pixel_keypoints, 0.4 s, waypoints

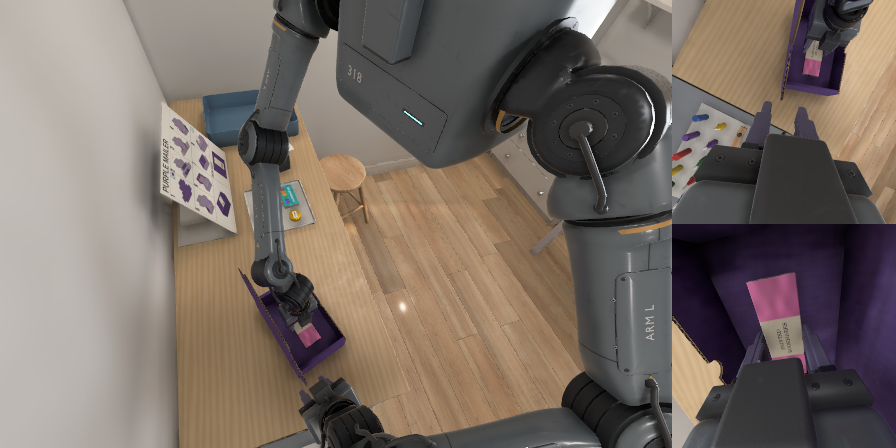R -106 277 909, -5 57 82, -81 45 -37, 49. L -43 341 644, -34 16 93, 81 -44 38, 35. Base. Camera 930, 6 -58 -81

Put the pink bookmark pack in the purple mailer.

R461619508474630509450654503 L498782501
